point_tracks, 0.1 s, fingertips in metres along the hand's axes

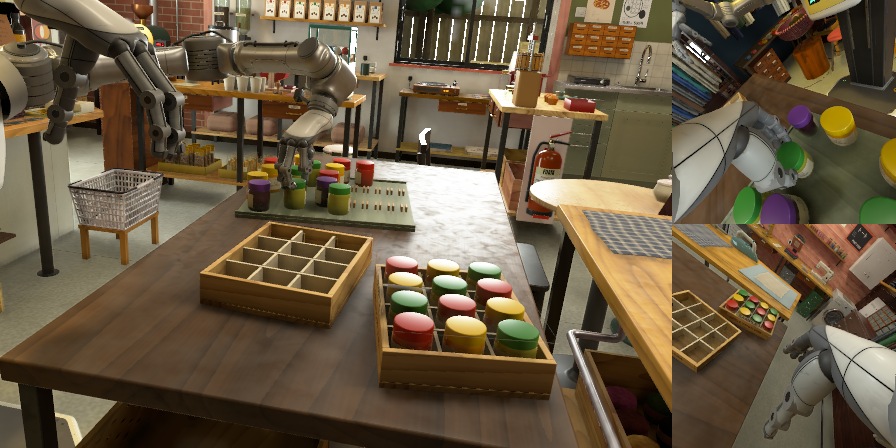R -219 -87 565, -7 95 32, 98 13 -17, 104, tips 9 -10 133, 25 112 135, 6 113 135, -11 113 131. L -84 -91 1192, -6 95 31, 50 -24 83, 37, tips 14 -22 134, 26 -76 135, 7 -74 135, -11 -43 68. Base. Camera 365, 6 -95 -32
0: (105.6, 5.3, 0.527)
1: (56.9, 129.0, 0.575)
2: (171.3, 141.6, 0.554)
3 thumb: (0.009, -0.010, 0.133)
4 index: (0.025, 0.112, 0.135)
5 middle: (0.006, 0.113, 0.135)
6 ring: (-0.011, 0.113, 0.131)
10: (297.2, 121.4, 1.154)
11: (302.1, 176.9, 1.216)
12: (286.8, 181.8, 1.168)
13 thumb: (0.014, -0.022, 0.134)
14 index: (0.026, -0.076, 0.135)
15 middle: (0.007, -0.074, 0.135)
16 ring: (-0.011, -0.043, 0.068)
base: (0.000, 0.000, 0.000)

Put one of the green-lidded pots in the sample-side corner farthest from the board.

0: (105.4, 5.1, 0.527)
1: (56.8, 128.9, 0.576)
2: (171.2, 141.3, 0.554)
10: (297.7, 112.9, 1.147)
11: (300.6, 169.7, 1.203)
12: (289.3, 173.2, 1.167)
13 thumb: (0.015, -0.033, 0.132)
14 index: (0.025, -0.071, 0.135)
15 middle: (0.007, -0.069, 0.133)
16 ring: (-0.011, -0.043, 0.066)
